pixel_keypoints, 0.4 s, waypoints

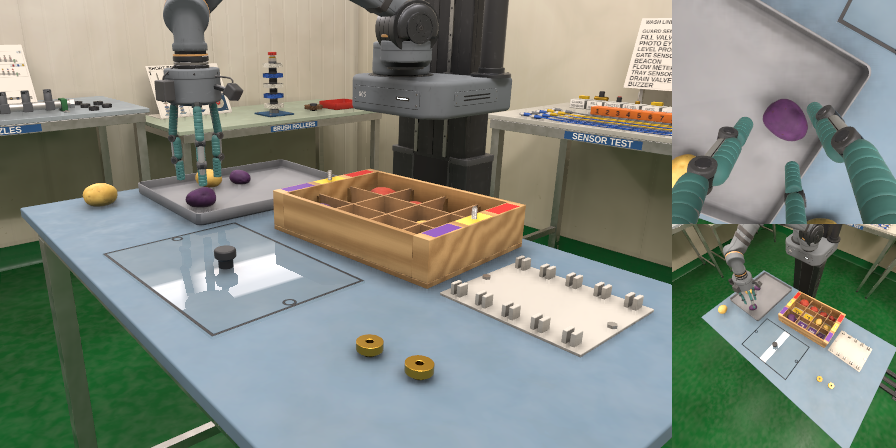R -262 -96 1131, 1 95 31, 32 29 -90, 65. Base. Camera 336, 0 -95 -32

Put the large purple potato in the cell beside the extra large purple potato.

R360357509362440509367457509 B500501500
